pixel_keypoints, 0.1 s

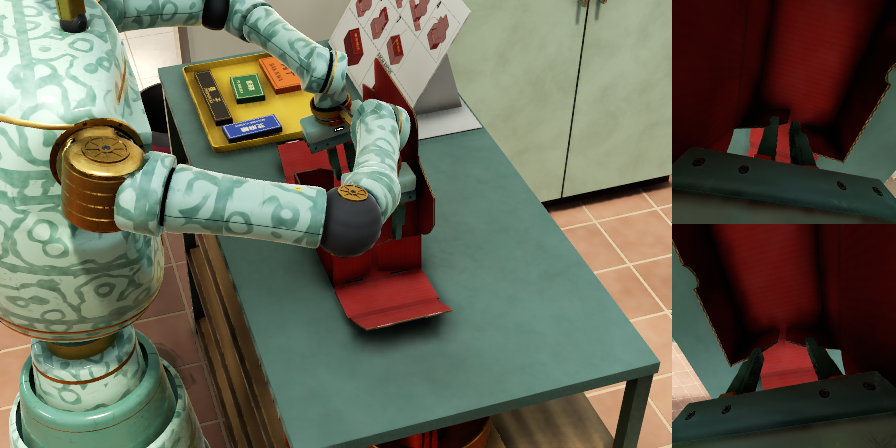R 66 18 1803, 0 79 62, 95 -20 26, 59. L 16 -96 1953, 17 74 65, -94 33 -13, 16. Base. Camera 1228, -2 -78 -63

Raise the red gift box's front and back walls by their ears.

R541433503515529502562513503 L492323505497408504511401504 B500500500
